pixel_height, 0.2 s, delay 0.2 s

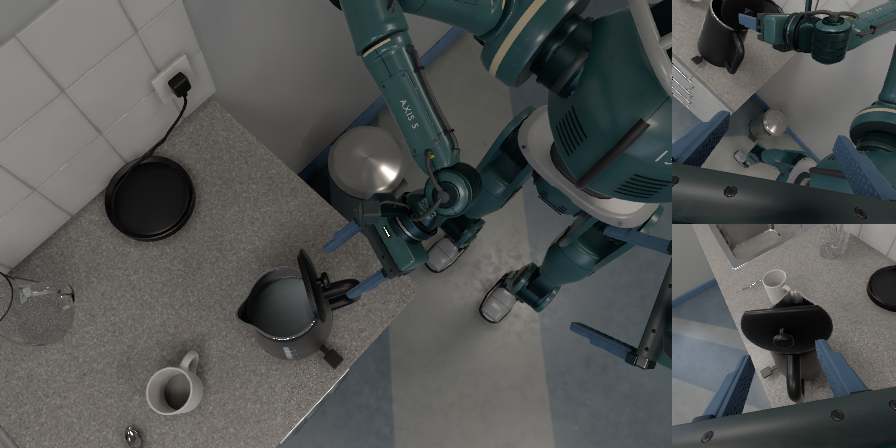R 9 820 188, -66 67 -34, -45 1 89, 66. L 310 667 135, -57 66 49, 27 -41 87, 110. Camera 1114, 0 95 30, 100 0 0

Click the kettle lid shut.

R301280282501501500500 L599281447
